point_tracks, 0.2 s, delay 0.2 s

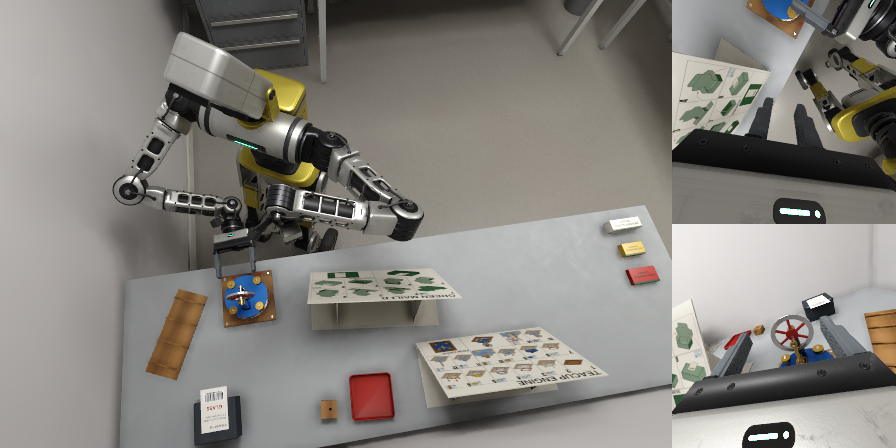R -299 141 1179, 17 92 -36, -98 20 6, 96. L -126 24 1064, -2 36 93, -40 -86 33, 31. Base. Camera 1329, 2 -36 -93
0: (232.1, 232.9, 1.222)
1: (253.8, 266.2, 1.175)
2: (216.7, 273.8, 1.182)
10: (283.6, 215.1, 0.952)
11: (284.9, 224.0, 1.072)
12: (291.7, 240.2, 1.055)
base: (0.000, 0.000, 0.000)

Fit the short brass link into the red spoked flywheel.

0: (227.5, 221.0, 1.180)
1: (249.7, 255.0, 1.133)
2: (211.2, 262.9, 1.140)
10: (283.6, 215.0, 0.951)
11: (284.9, 224.0, 1.071)
12: (291.7, 240.2, 1.055)
